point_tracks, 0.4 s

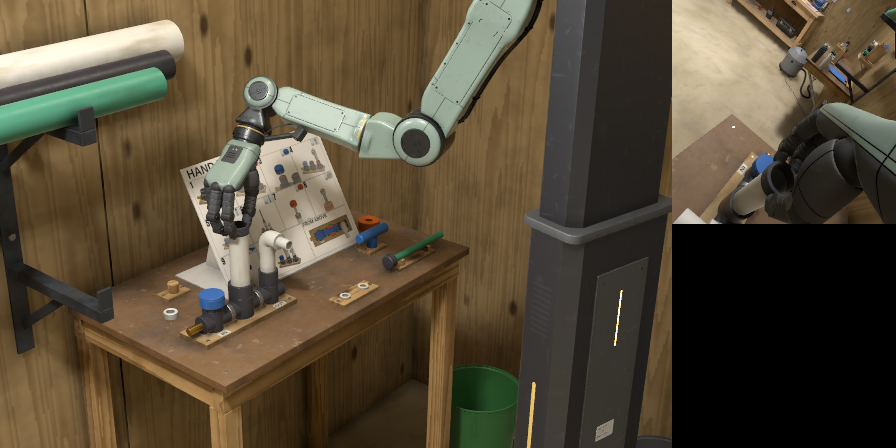R -195 2 2036, 1 92 40, -56 33 -76, 34, tips 18 29 148, 31 83 149, 7 82 149, -13 48 74. Base. Camera 1801, 0 -92 -40
0: (233.6, 167.4, 1.988)
1: (245.3, 219.6, 2.056)
2: (228.0, 228.7, 2.015)
3: (0.018, 0.029, 0.148)
4: (0.031, 0.083, 0.149)
5: (0.007, 0.082, 0.149)
6: (-0.013, 0.048, 0.074)
base: (0.000, 0.000, 0.000)

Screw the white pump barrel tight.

0: (233.3, 167.8, 1.986)
1: (245.8, 223.1, 2.041)
2: (226.5, 226.1, 2.027)
3: (0.022, 0.046, 0.144)
4: (0.030, 0.076, 0.148)
5: (0.008, 0.075, 0.148)
6: (-0.013, 0.050, 0.069)
